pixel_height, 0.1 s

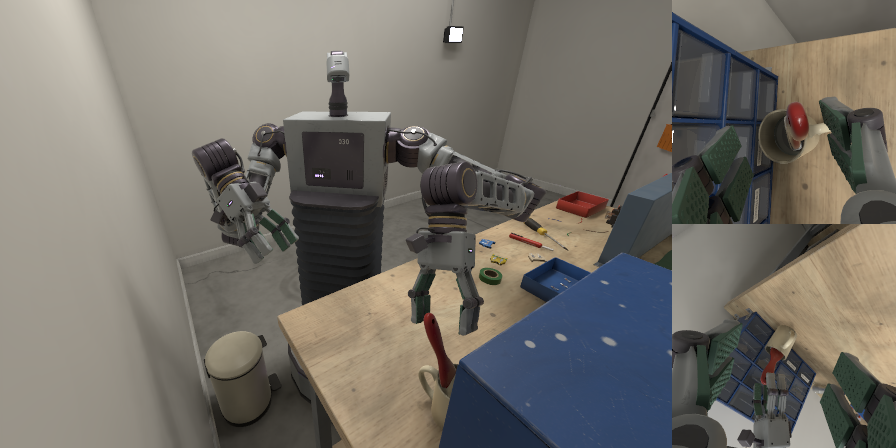R -137 329 536, 56 67 -48, 43 26 87, 80. L 172 388 383, -9 85 -52, -73 30 61, 71. Camera 591, -1 46 89, 100 3 0

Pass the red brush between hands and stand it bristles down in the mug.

R274245263 L442286241500500500500
